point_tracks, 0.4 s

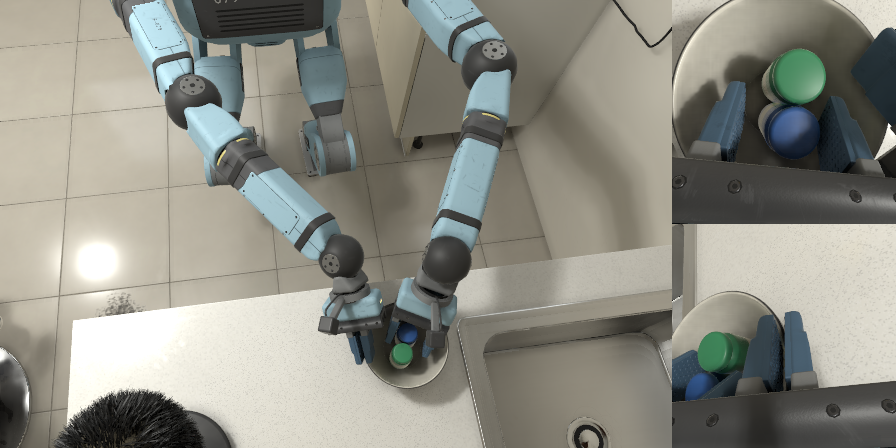R 49 222 880, 23 96 15, -95 19 26, 6. L 129 201 897, -27 83 49, -94 -35 7, 57. Camera 965, 3 -39 -92
0: (347.5, 286.1, 0.863)
1: (371.0, 351.0, 0.877)
2: (356.2, 352.9, 0.884)
10: (433.4, 284.9, 0.839)
11: (387.8, 329.6, 0.900)
12: (429.1, 345.5, 0.895)

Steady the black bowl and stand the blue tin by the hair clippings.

0: (347.6, 286.3, 0.863)
1: (371.0, 351.1, 0.877)
2: (356.3, 353.0, 0.884)
10: (432.7, 284.8, 0.839)
11: (394.7, 332.5, 0.899)
12: (421.4, 342.7, 0.895)
